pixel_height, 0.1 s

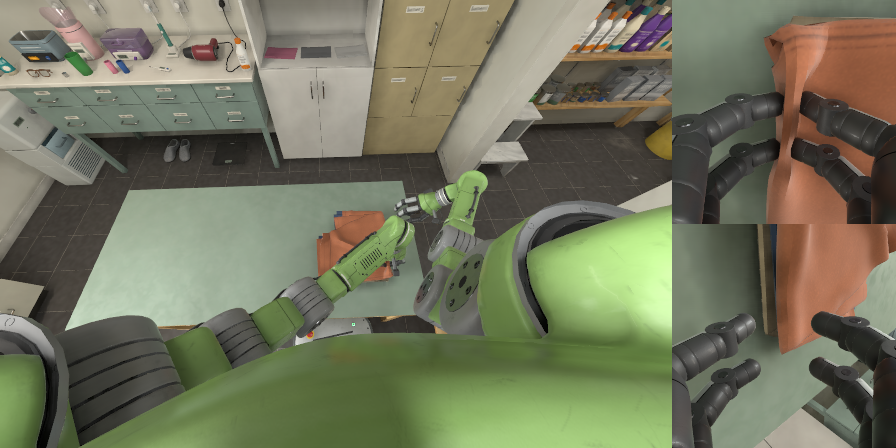R 256 765 428, -68 73 -2, -73 -68 -2, 37, tips 19 -26 147, 18 26 147, -18 26 147, -18 -26 147. L 195 809 260, 12 99 1, -99 12 -3, 5, tips 18 15 143, 18 -7 140, -18 -9 141, -18 11 142. Base. Head -12 63. Camera 870, 0 89 45, 100 0 0

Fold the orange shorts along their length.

R401214104500500500499t500500500i500500500m500500500r500500500 L388259061500500500501t500500501i500498503m500499502r500498501 B500500500
